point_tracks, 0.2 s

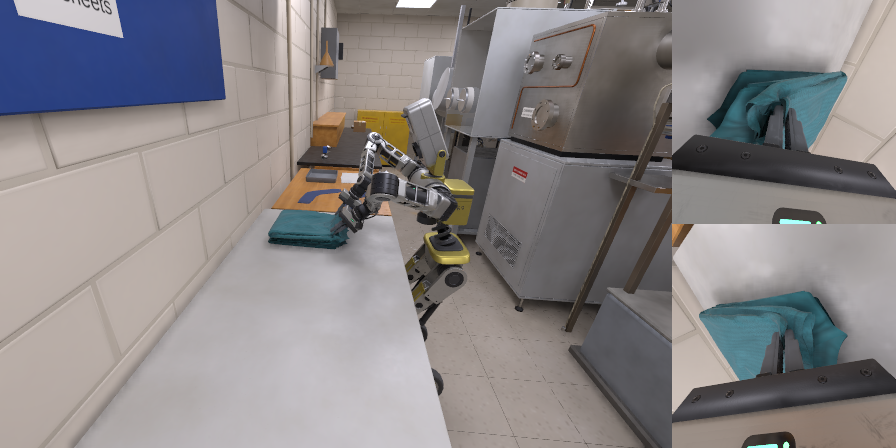R 12 -51 1535, -60 72 35, 79 58 18, 5. L -9 31 1352, -77 53 36, -63 -73 -26, 5. Base. Camera 1501, 4 -91 -41
0: (352.1, 195.1, 1.493)
1: (335.3, 211.5, 1.533)
2: (339.3, 214.4, 1.537)
10: (354.3, 215.4, 1.309)
11: (331.1, 227.8, 1.349)
12: (334.7, 231.9, 1.355)
base: (0.000, 0.000, 0.000)

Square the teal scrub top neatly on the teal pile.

0: (355.5, 195.7, 1.494)
1: (337.2, 210.6, 1.530)
2: (340.1, 213.2, 1.534)
10: (355.8, 214.4, 1.306)
11: (332.1, 226.3, 1.345)
12: (335.9, 230.8, 1.352)
